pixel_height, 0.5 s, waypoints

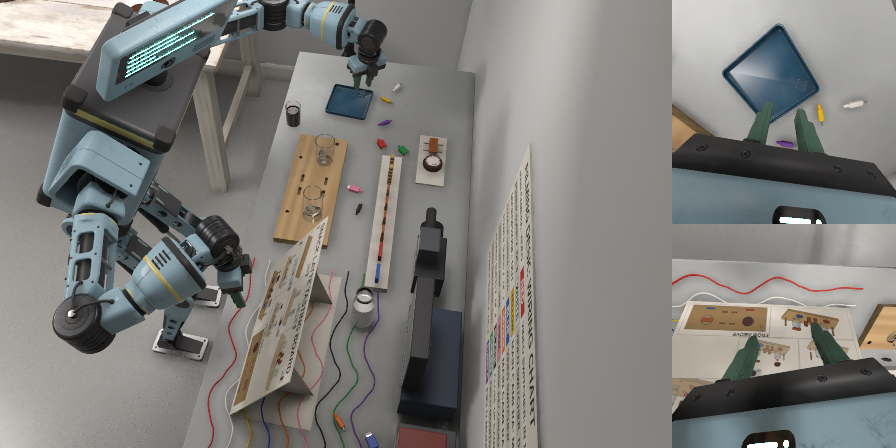R -190 1311 779, 13 99 1, -11 0 99, 72. L 118 1395 1581, -8 99 13, 89 1 45, 32. Base. Camera 1492, 2 80 59, 100 -2 0

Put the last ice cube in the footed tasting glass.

R239287181 L365082067506502502500
